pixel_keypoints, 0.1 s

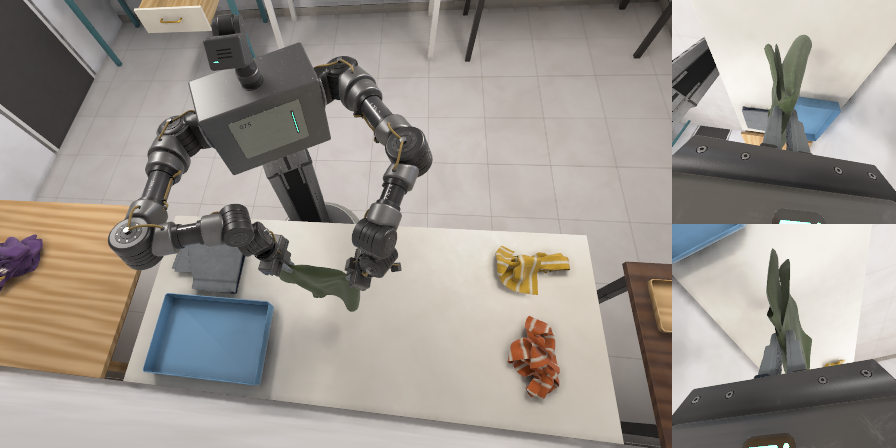R -144 131 1155, 35 44 83, 22 -90 39, 8. L 44 152 1117, -30 32 90, -21 90 -39, 8. Base. Camera 2270, -12 -42 -90

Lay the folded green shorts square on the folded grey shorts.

R432540500451567501453558498 L528561499513579501514570498 B500500454
